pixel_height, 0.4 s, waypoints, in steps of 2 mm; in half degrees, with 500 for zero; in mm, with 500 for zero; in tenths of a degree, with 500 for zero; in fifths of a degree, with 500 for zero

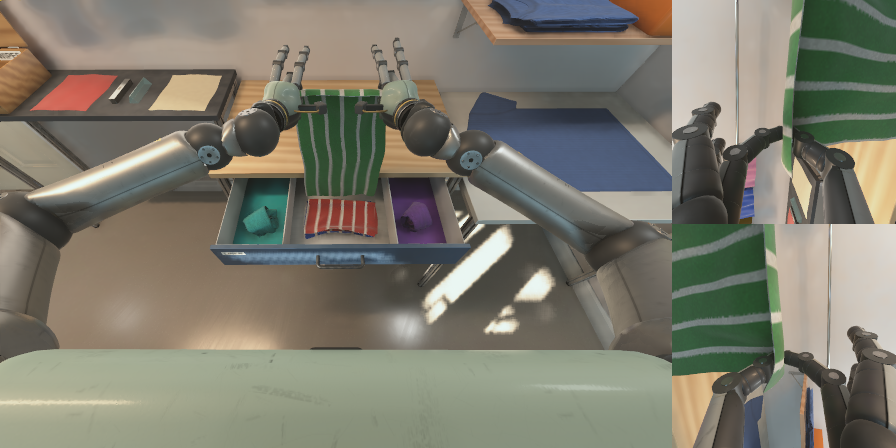R 107 332 583, -20 22 95, -1 -98 22, 0, tips 0 -8 142, 23 78 145, 0 4 143, -23 87 141. L -87 335 583, 21 23 95, 0 97 -23, 0, tips 0 8 143, 23 -78 145, 0 -4 144, -23 -78 145. Base. Head 0 57. Camera 1450, 0 84 54, 100 0 0

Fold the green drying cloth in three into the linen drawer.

R380102549495500500500t500523486i500501500m500467477r500501499 L298102548496500500500t500475485m500535473 B500500500 E500499
